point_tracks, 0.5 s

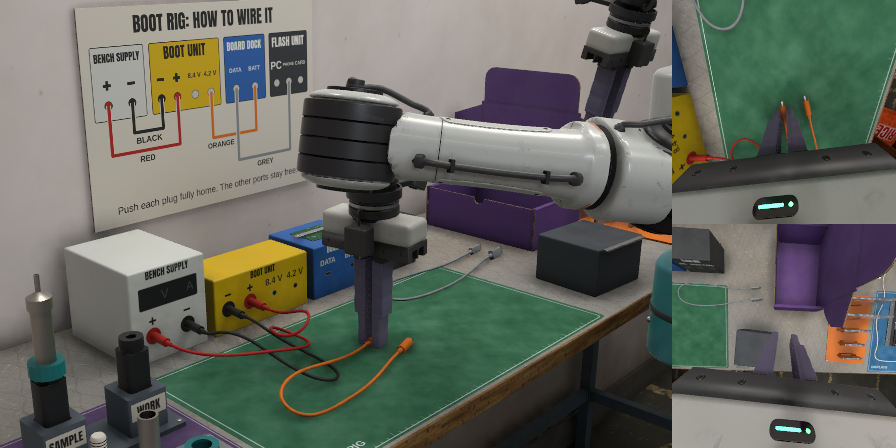R 415 -150 1384, -15 87 47, 77 -19 61, 23. L 49 145 1129, 1 96 30, 82 16 -55, 10. Base. Camera 485, -1 -96 -29
0: (616.6, 57.6, 1.328)
1: (585.8, 131.2, 1.371)
2: (601.4, 127.9, 1.397)
10: (372.7, 247.2, 1.094)
11: (381.7, 336.8, 1.121)
12: (362.7, 331.5, 1.137)
base: (0.000, 0.000, 0.000)

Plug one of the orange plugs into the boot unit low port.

0: (616.7, 57.5, 1.328)
1: (585.9, 131.1, 1.371)
2: (601.5, 127.8, 1.397)
10: (367.2, 207.3, 1.088)
11: (373.8, 297.2, 1.119)
12: (359.6, 294.6, 1.128)
